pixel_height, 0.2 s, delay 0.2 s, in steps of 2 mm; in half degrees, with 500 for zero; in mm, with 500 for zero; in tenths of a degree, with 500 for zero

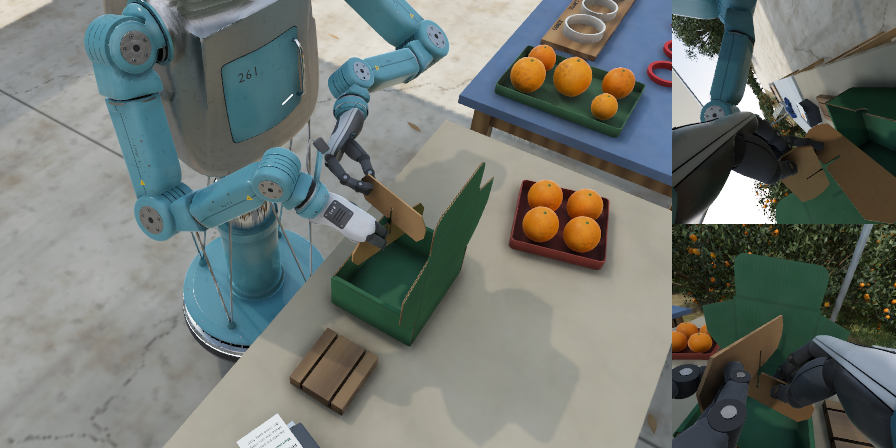R 75 843 710, 44 84 33, 69 -8 -72, 0, tips 15 40 124, 23 54 125, 7 52 125. L 61 785 779, 59 30 -75, 79 -2 61, 0, tips 15 -39 124, 23 -52 125, 6 -52 126. Base. Camera 1812, 0 75 66, 100 -1 0

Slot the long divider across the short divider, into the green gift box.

R375235484497498499500t500512496i499495498m498494497 L366194501500500499500t501487495i498506497m499508496
